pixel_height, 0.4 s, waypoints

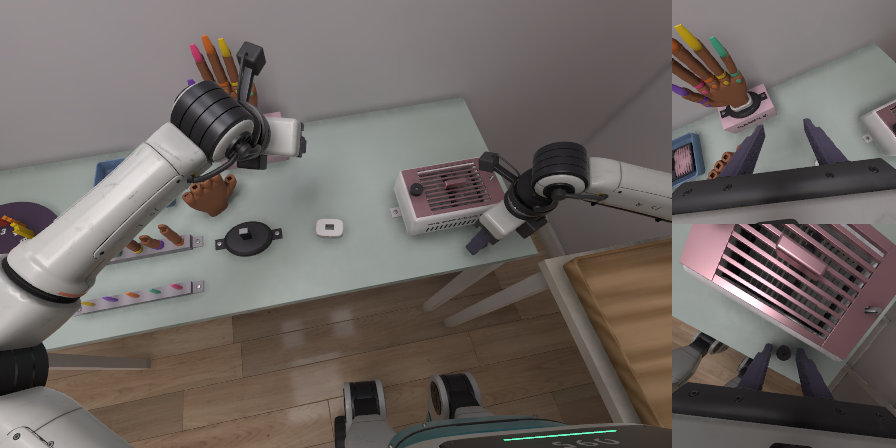R 295 626 246, 0 100 0, 83 0 55, 44. L -108 461 370, 7 83 56, 99 0 -12, 70. Camera 642, -1 91 42, 100 2 0

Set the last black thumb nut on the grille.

R481240016500500500460 L279143181
